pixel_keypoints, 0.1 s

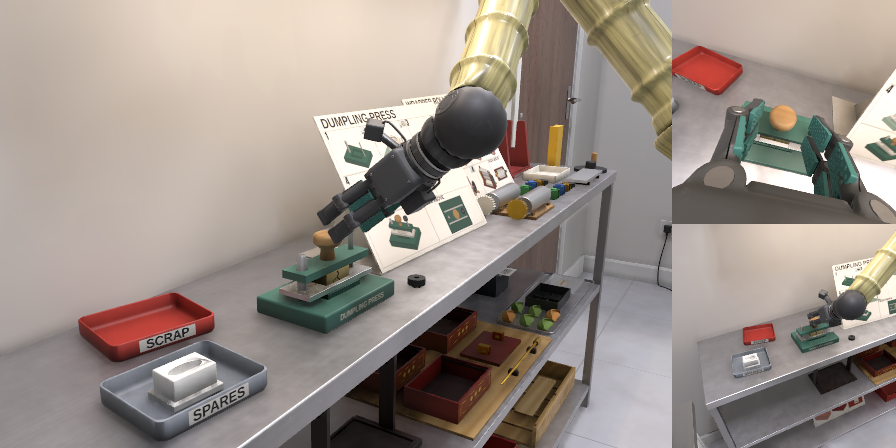R 19 -9 903, -62 49 61, 60 -21 77, 60. Camera 373, -1 -97 -26

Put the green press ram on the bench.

R566427507493502508523485504
